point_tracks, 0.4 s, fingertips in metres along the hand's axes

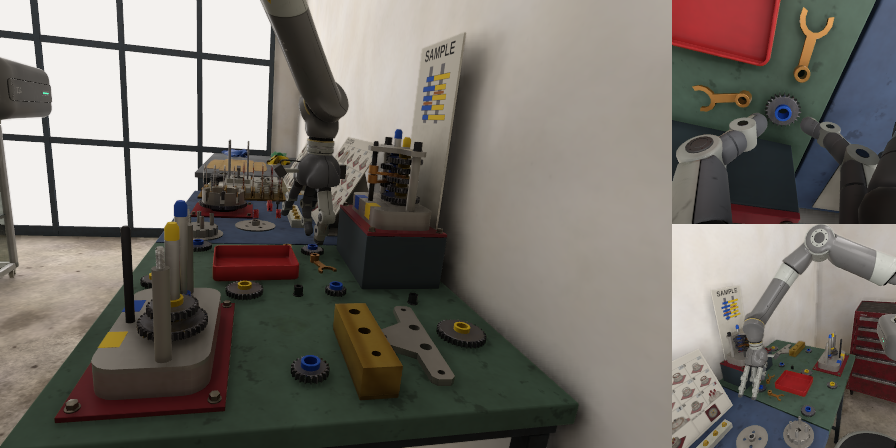R -50 14 914, -9 96 28, -42 -29 86, 39, tips 0 -33 176, 30 125 157, 0 30 178, -30 125 157. Base. Camera 300, 8 -97 -25
0: (317.0, 177.3, 0.881)
1: (318.0, 233.1, 0.889)
2: (308.4, 225.3, 0.940)
3 thumb: (0.000, -0.033, 0.176)
4 index: (0.030, 0.125, 0.157)
5 middle: (0.000, 0.030, 0.178)
6 ring: (-0.030, 0.125, 0.157)
base: (0.000, 0.000, 0.000)

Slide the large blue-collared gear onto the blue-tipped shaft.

0: (315.9, 187.0, 0.887)
1: (317.0, 242.5, 0.894)
2: (307.3, 234.1, 0.946)
4 index: (0.030, 0.125, 0.156)
6 ring: (-0.030, 0.124, 0.157)
